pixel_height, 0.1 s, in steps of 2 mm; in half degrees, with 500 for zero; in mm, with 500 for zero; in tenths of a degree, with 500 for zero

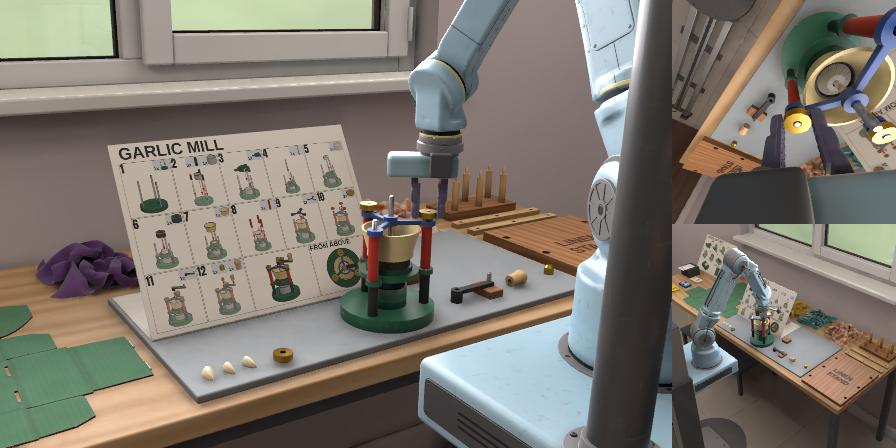R 159 306 1102, 0 100 0, -100 0 7, 27. Base. Camera 1252, 0 29 96, 100 -1 0

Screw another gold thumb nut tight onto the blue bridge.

R435209473500512500492 B500500500
